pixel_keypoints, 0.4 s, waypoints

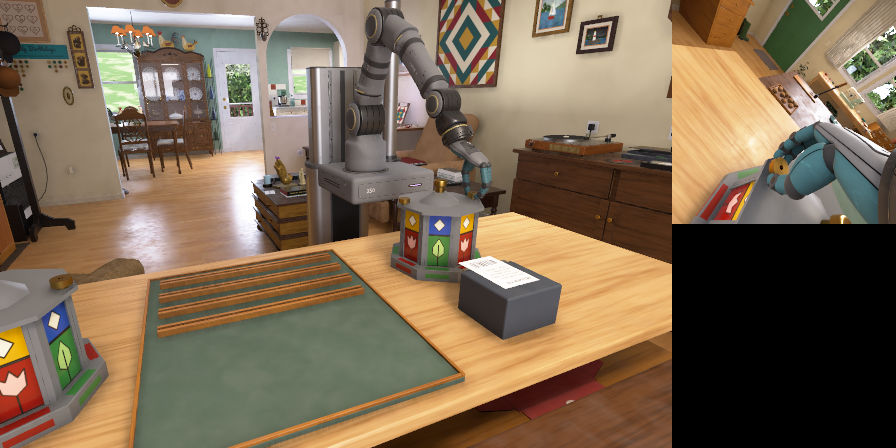R 309 -71 889, 1 94 33, 46 29 -84, 18, tips 12 25 104, 20 55 105, 5 56 105. Base. Camera 381, -2 -95 -32

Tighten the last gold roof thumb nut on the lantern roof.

R640370502634450493637452506t505514496i499495499m500493497 B500501500
